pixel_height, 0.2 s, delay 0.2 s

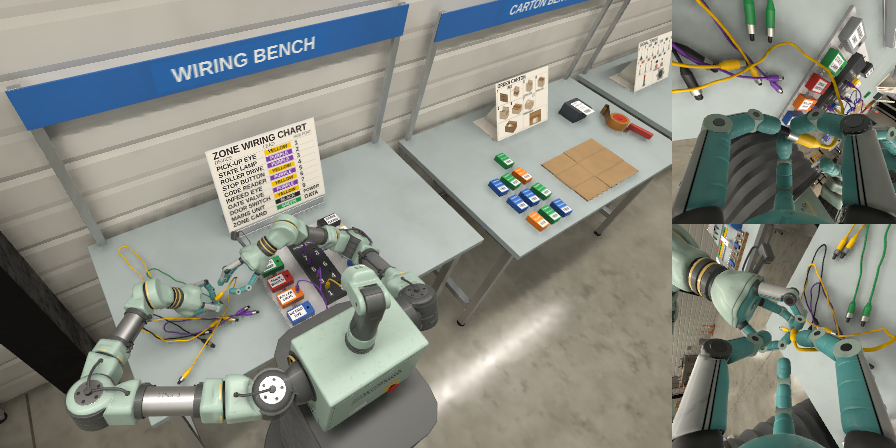R -226 1113 659, -69 55 -47, 46 83 30, 34, tips 0 -25 146, 22 12 146, -21 12 146. L -266 1183 630, 54 77 35, -15 -32 93, 13, tips 0 16 131, 12 -6 132, -13 -7 131. Base. Camera 1332, 7 77 63, 100 -9 0

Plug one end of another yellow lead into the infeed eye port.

R220292186507500492499t500500500i500500500m500500500 L214302149500500500487t500492495i499501500m508509493 B500500500
